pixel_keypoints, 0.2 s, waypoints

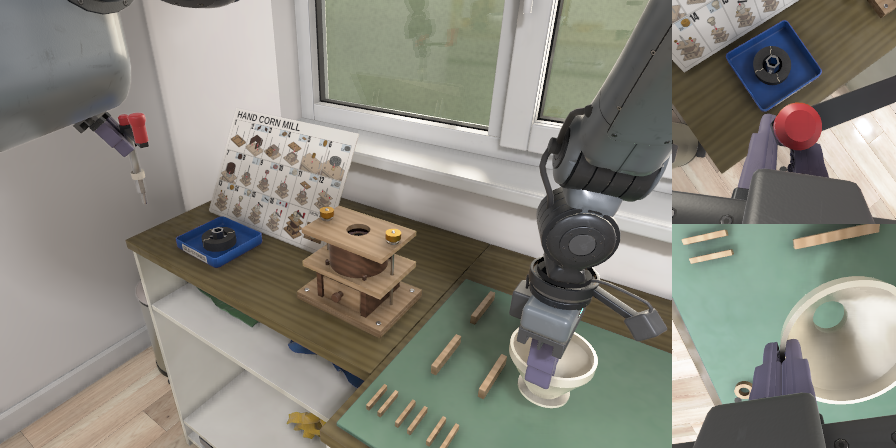R 254 184 592, 3 87 49, 62 -40 68, 5. L -428 -158 975, 59 67 45, 12 48 -87, 15. Base. Camera 1366, -3 -87 -49

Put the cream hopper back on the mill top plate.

R667500544650626543657614537 L243314499290385507293379493 B500500500
